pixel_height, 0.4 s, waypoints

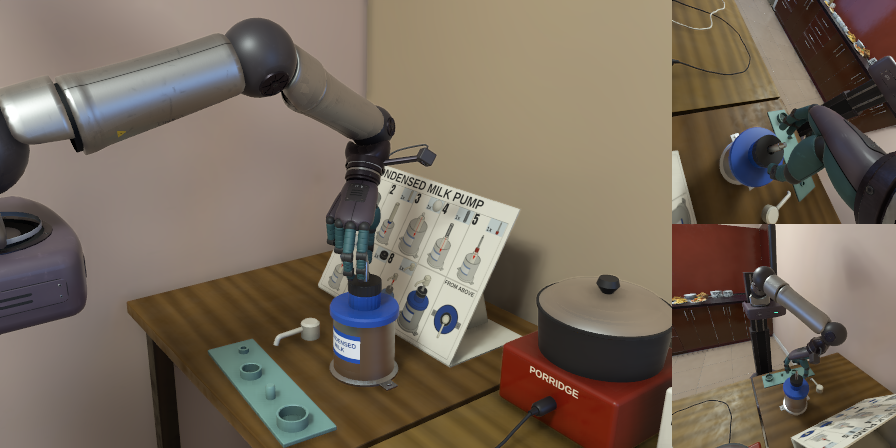R 42 446 1088, 0 100 0, -29 0 -96, 58, tips 15 11 124, 24 83 125, 6 83 125, -10 40 66, -21 39 60. Base. Camera 644, 0 33 95, 100 0 0

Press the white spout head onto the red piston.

R316266183500467500493t500502500i500497500m500498500r500500501l500500501 B500500500
